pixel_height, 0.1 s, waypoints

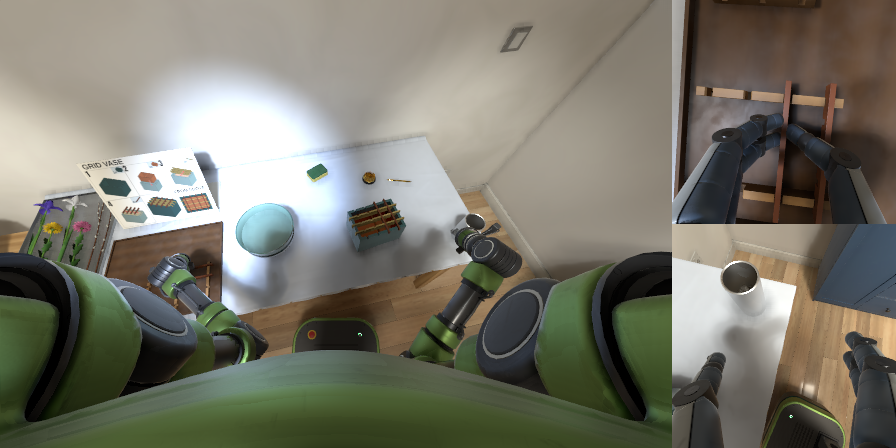R 446 692 285, 49 85 19, 50 -9 -86, 126, tips 0 -75 146, 12 74 147, -12 74 147. L -588 880 230, -30 94 -14, -22 8 97, 1, tips 0 10 145, 12 -8 147, -12 -8 146. Base. Camera 909, 0 88 48, 100 0 0

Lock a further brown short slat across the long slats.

R469247217500500500500i500500500m500500500 L185277039500501500499t500487494i500510496m500509496 B500500500
